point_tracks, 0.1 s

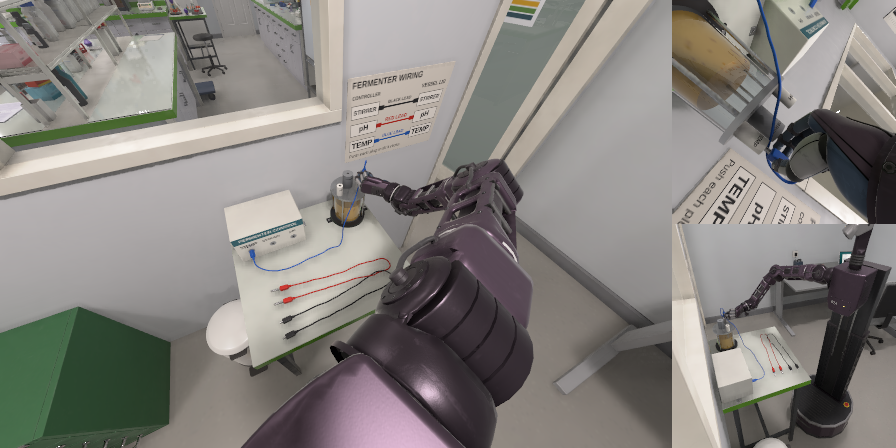R 98 -169 774, -20 -74 64, -98 16 -12, 8, tips 10 29 104, 20 49 105, 4 49 105, -8 34 53, -18 33 48. Base. Head -48 51. Camera 704, 0 -63 -77
0: (374.1, 197.4, 0.697)
1: (367.3, 173.6, 0.775)
2: (359.6, 174.7, 0.772)
3: (0.010, 0.029, 0.104)
4: (0.020, 0.049, 0.105)
5: (0.004, 0.049, 0.105)
6: (-0.008, 0.034, 0.053)
7: (-0.018, 0.033, 0.048)
base: (0.000, 0.000, 0.000)
head: (-0.835, 0.884)

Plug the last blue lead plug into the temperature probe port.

0: (374.3, 199.6, 0.702)
1: (366.5, 176.1, 0.781)
2: (361.0, 176.9, 0.779)
3: (0.018, 0.064, 0.083)
4: (0.017, 0.031, 0.097)
5: (0.004, 0.030, 0.094)
6: (-0.008, 0.034, 0.051)
7: (-0.017, 0.033, 0.046)
head: (-0.833, 0.883)
